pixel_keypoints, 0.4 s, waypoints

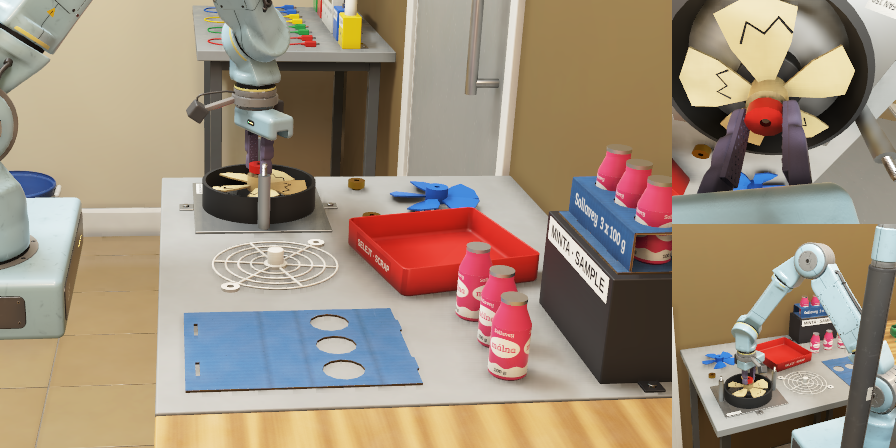R -126 -96 1723, -4 94 34, -59 -30 75, 29. Base. Camera 572, 4 -94 -34

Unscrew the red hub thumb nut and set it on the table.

R416292493429408504400406483 B500500500
